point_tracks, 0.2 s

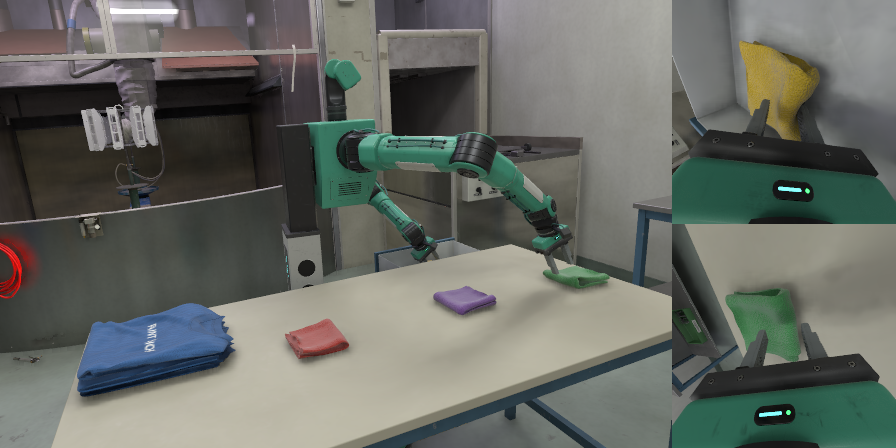R 715 131 1424, 45 86 24, -85 49 -20, 50. L 441 177 2025, 56 68 48, -71 69 -14, 42. Base. Camera 1383, -7 -97 -23
0: (548.4, 231.9, 1.394)
1: (569.1, 258.7, 1.431)
2: (552.6, 270.0, 1.417)
10: (420.6, 244.8, 1.967)
11: (428.2, 267.0, 2.021)
12: (437.7, 257.4, 2.029)
base: (0.000, 0.000, 0.000)

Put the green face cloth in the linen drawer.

0: (548.4, 231.9, 1.394)
1: (569.1, 258.7, 1.431)
2: (552.6, 270.1, 1.417)
10: (419.9, 244.6, 1.966)
11: (427.6, 266.9, 2.019)
12: (437.0, 257.2, 2.028)
